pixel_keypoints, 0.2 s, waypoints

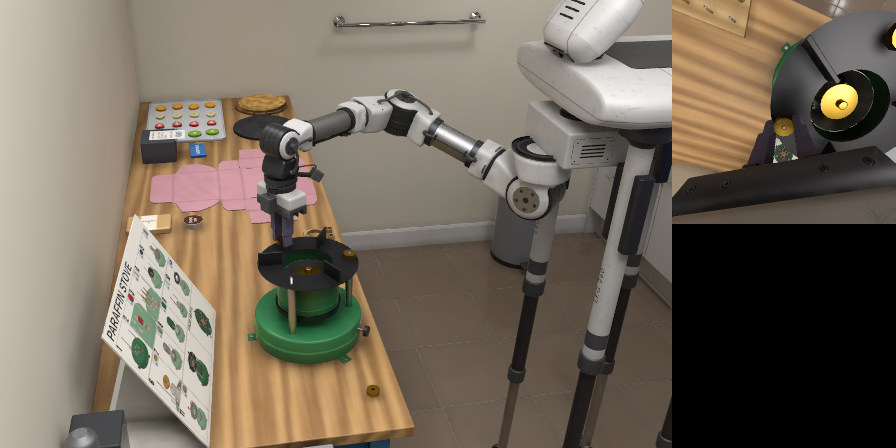R -116 30 1576, -1 88 48, 68 36 -64, 24. Base. Camera 1768, 1 -88 -48

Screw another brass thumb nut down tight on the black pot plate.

R445445500447515496444523503 B500500500
